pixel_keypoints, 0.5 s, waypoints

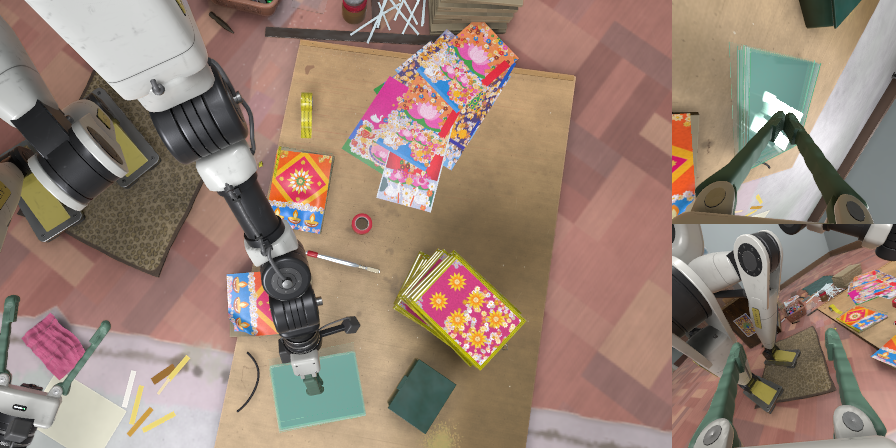R -438 145 823, 26 -93 27, 89 34 32, 124. L -43 321 1030, 11 73 67, 13 66 -74, 0. Camera 1138, 0 -13 -99

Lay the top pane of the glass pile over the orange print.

R193749500 L467671505476730504475716504
